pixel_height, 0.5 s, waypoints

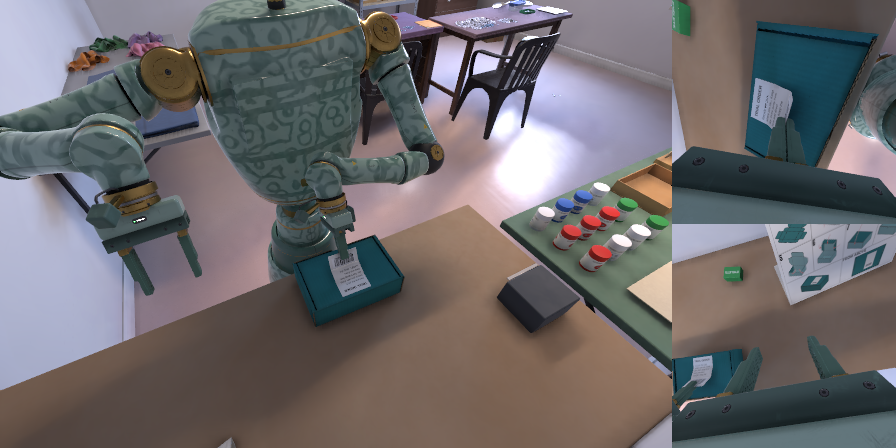R -273 410 278, 22 88 -43, -90 0 -44, 64. L 5 605 474, 19 89 -41, -34 45 83, 0. Base. Camera 723, -2 72 69, 100 2 0

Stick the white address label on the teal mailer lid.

R172276312 L342254110512500506501 B500500500
